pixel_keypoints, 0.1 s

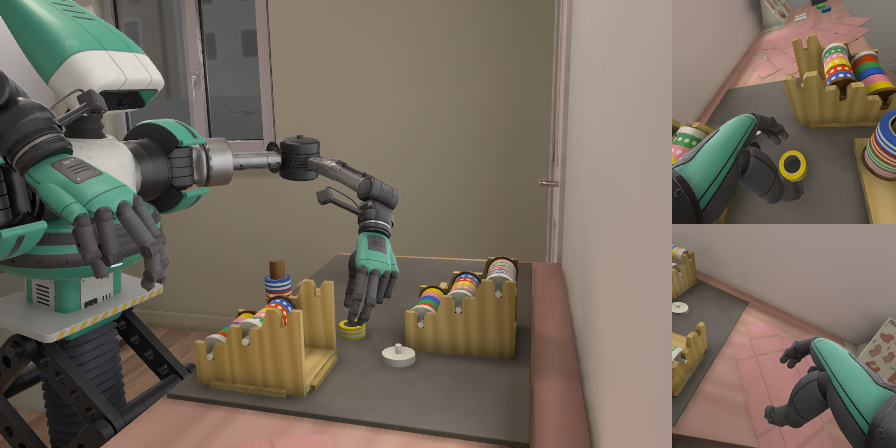R -230 51 640, 12 93 35, 88 6 -47, 65, tips 15 7 124, 23 87 125, 6 87 125, -10 40 66, -22 39 59. L 30 148 1025, -26 95 16, -15 -20 97, 64, tips 15 -7 124, 24 -86 125, 6 -86 125, -10 -40 66, -21 -39 60. Base. Camera 1260, -4 -98 -20

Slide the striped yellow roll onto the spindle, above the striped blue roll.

R261410500265563498318574502t500500500m500500500r500500500l501500500 L534537502513622498520644507t500494500i500505500m500505500r500500499l500500500 B500500500
